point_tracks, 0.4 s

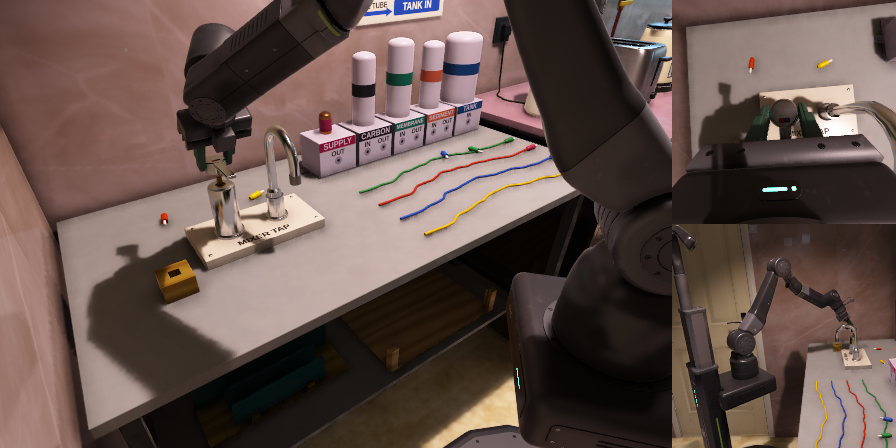R -224 -118 757, -26 49 83, 84 -32 45, 40. Camera 485, -3 -84 -54
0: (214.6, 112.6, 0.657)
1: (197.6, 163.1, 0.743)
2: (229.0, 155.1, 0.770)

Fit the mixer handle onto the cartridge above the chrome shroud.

0: (216.1, 116.0, 0.660)
1: (201.4, 165.3, 0.749)
2: (227.7, 158.5, 0.771)
